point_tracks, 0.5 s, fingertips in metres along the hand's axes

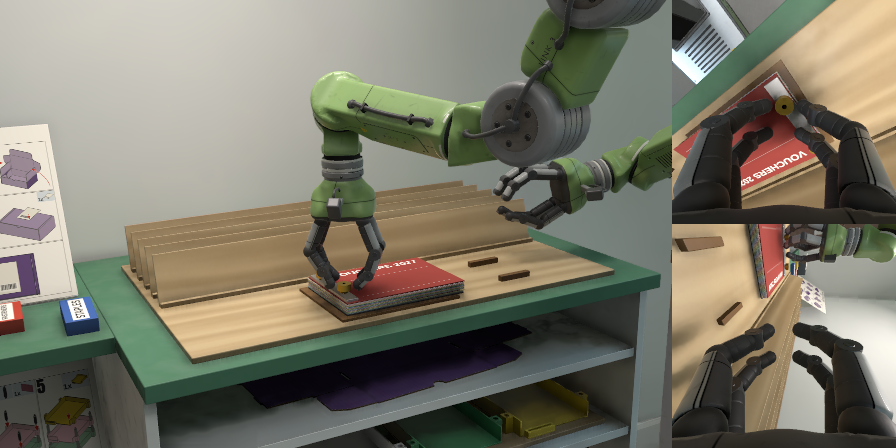R 294 -36 1384, -96 27 -10, -23 -92 -33, 19, tips 18 -17 147, 18 17 147, -18 17 147, -18 -18 147. L 15 77 1193, 3 97 25, -98 -2 20, 26, tips 19 21 147, 18 -21 146, -18 -21 146, -18 21 147. Base. Camera 1257, -3 -97 -25
0: (571.5, 182.9, 1.396)
1: (508.3, 212.2, 1.390)
2: (504.7, 191.3, 1.377)
3 thumb: (0.018, -0.017, 0.147)
4 index: (0.018, 0.017, 0.147)
5 middle: (-0.018, 0.017, 0.147)
6 ring: (-0.018, -0.018, 0.147)
10: (342.5, 196.0, 1.163)
11: (329.9, 275.0, 1.197)
12: (360.4, 275.9, 1.188)
13 thumb: (0.019, 0.021, 0.147)
14 index: (0.018, -0.021, 0.146)
15 middle: (-0.018, -0.021, 0.146)
16 ring: (-0.018, 0.021, 0.147)
base: (0.000, 0.000, 0.000)

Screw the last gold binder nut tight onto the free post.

0: (571.5, 183.0, 1.396)
1: (508.2, 212.2, 1.390)
2: (504.7, 191.2, 1.377)
3 thumb: (0.018, -0.017, 0.146)
4 index: (0.018, 0.018, 0.147)
6 ring: (-0.018, -0.017, 0.147)
10: (330.0, 197.4, 1.154)
11: (324.0, 281.7, 1.166)
12: (341.3, 272.8, 1.203)
13 thumb: (0.018, 0.021, 0.146)
15 middle: (-0.018, -0.020, 0.146)
16 ring: (-0.018, 0.020, 0.147)
